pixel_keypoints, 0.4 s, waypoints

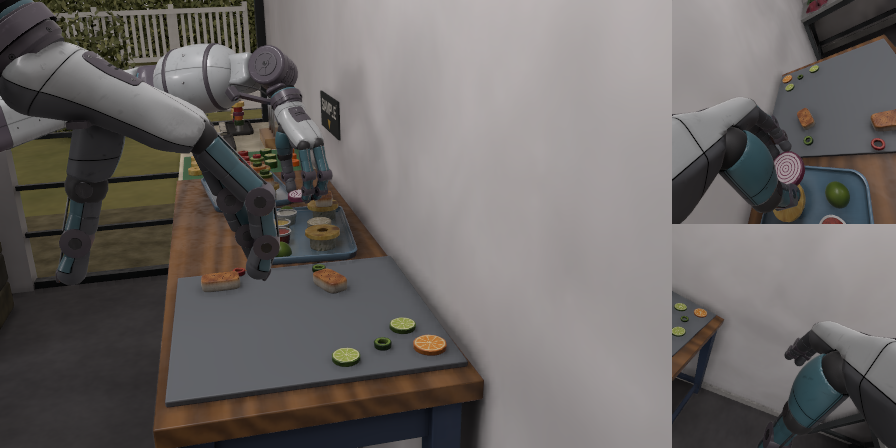R -133 25 502, 5 94 33, 99 -8 7, 119, tips 21 -14 152, 30 130 154, 6 130 155. L -69 -70 1280, 2 95 32, -61 -24 76, 50, tips 21 -21 153, 33 -91 155, 9 -92 154. Camera 496, -3 -94 -33

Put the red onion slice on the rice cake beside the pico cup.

R310315501239555499419538500t500500500i500500500 L476356579468436572490443583t501498501i500501500m500501500
